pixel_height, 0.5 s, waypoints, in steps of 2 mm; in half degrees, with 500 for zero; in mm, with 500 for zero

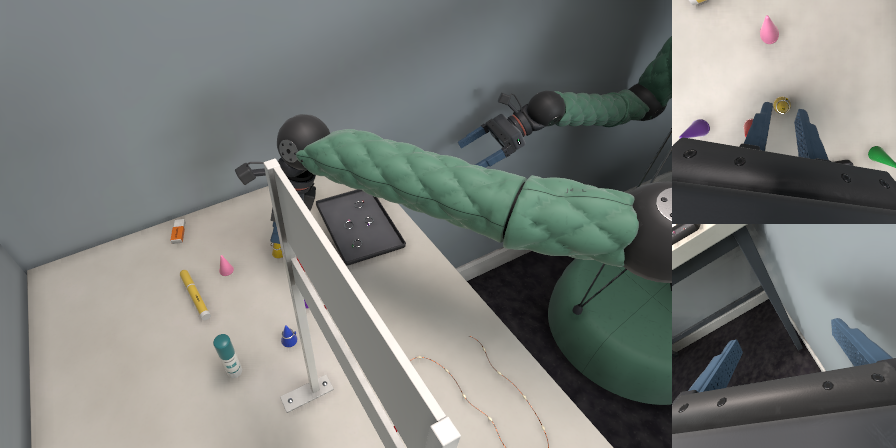R 313 766 986, -85 48 -20, -16 12 98, 110. L -146 638 615, -34 94 -2, 1 2 100, 29. Camera 1506, -4 71 70, 100 5 0

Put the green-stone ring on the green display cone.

R471153370500500500500 L331219439498468517500
